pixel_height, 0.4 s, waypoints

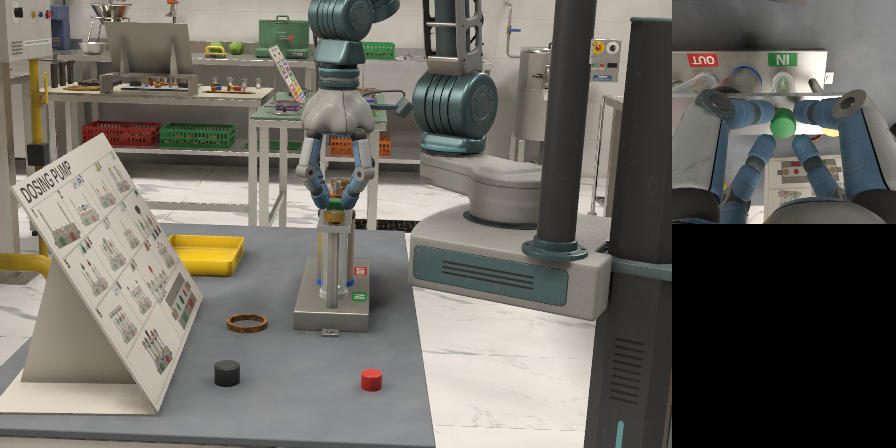R 7 275 1306, 0 100 0, -74 0 -67, 32, tips 0 -26 156, 25 0 157, 0 25 157, -25 0 157. Base. Camera 463, 1 24 97, 100 -3 0

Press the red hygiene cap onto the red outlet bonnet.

R339177221500500500504t500499501i501500500m500502500r498500500 B500500500
